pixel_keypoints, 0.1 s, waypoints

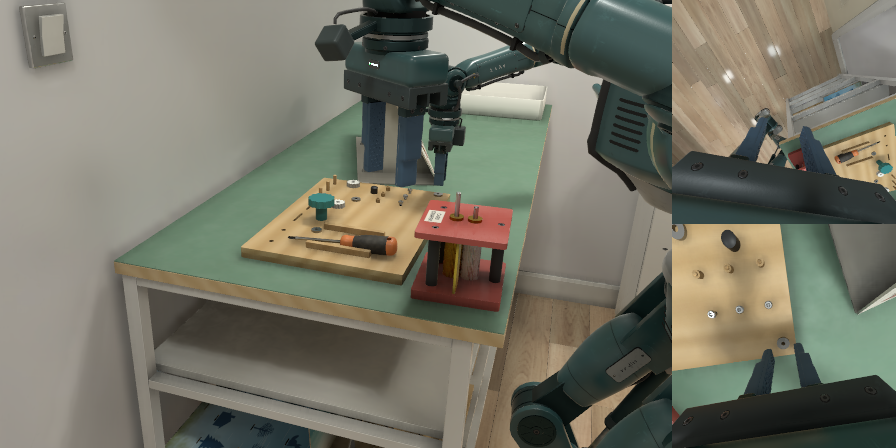R 226 -102 1410, -1 92 38, 28 -36 89, 29. L 56 -60 675, -1 92 39, -53 -34 78, 46. Base. Camera 1310, 1 -92 -39

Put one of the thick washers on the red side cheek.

R606349499601435500604424500 L557238500534402500571427500 B500500500
